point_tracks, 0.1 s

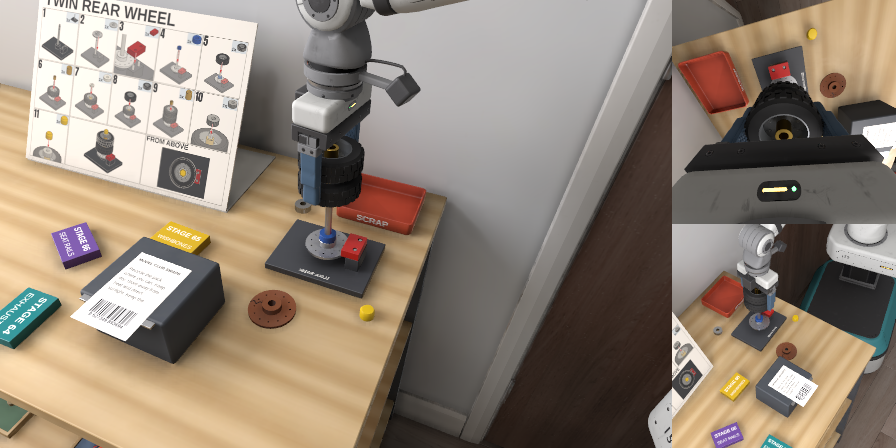R -7 -61 616, -4 77 63, -49 54 -69, 83. Camera 492, 4 -77 -63
0: (333.3, 88.4, 0.540)
1: (348.1, 158.6, 0.651)
2: (308.8, 195.5, 0.581)

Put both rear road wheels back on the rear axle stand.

0: (333.1, 93.3, 0.544)
1: (345.8, 163.7, 0.652)
2: (310.5, 197.2, 0.588)
